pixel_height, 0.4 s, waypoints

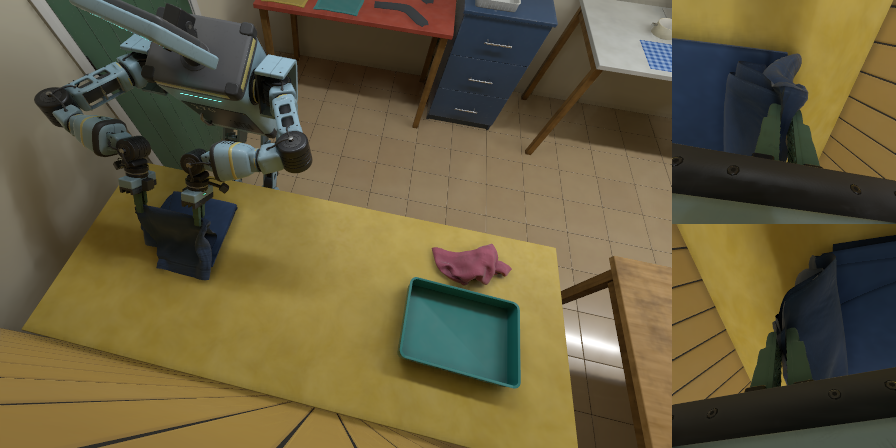R -639 951 560, -13 82 -56, 19 58 79, 8. L -437 955 515, -13 82 -56, -19 -57 -80, 9. Base. Camera 1126, 2 88 47, 100 -3 0

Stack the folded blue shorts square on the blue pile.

R167196087472501507499 L218208084473500506496 B500500500
